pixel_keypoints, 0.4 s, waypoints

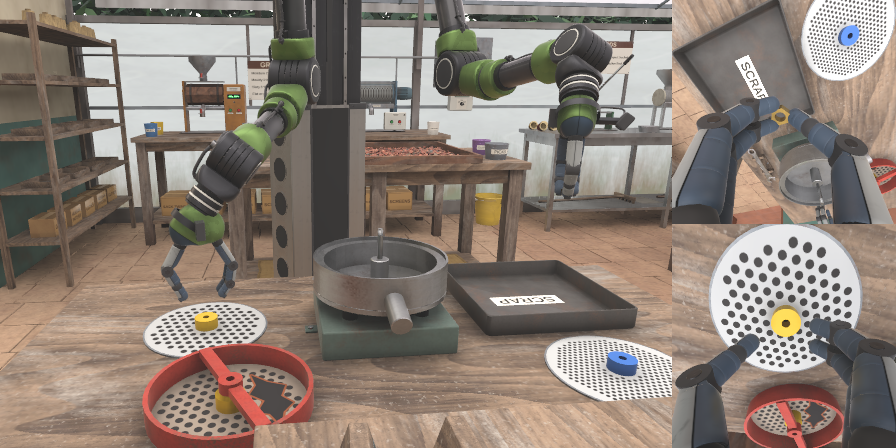R -235 115 871, 1 97 26, 92 -10 37, 49, tips 0 -34 146, 12 33 147, -12 33 147. L 396 -62 846, 0 97 26, -35 24 -90, 7, tips 0 12 145, 12 -13 146, -12 -12 146. Base. Camera 1189, 0 -97 -26

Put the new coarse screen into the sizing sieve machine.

R364541512350640513387632511t500501500i500499500m500499500 L738338500729446504728443497t500494498i500506498m500505498 B500500500
